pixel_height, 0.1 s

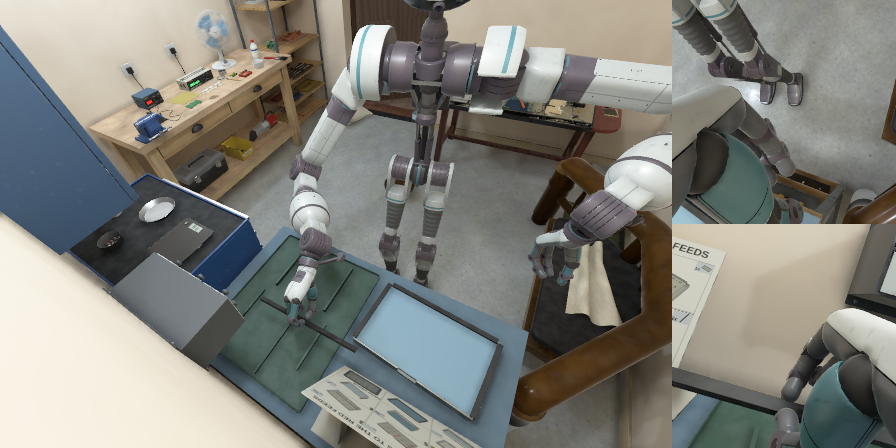R -190 873 386, 0 81 -59, -54 -50 -68, 2, tips 24 42 133, 27 72 136, 9 56 79. L 535 783 455, 7 89 -46, 26 -46 -85, 25, tips 21 -35 153, 30 -81 155, 6 -81 155. Base. Camera 992, -8 74 67, 99 10 0

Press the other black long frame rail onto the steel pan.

R322322128496502501499t501510496i502491495m500500500 L554274209500500500499t500500500m500500500 B500500500
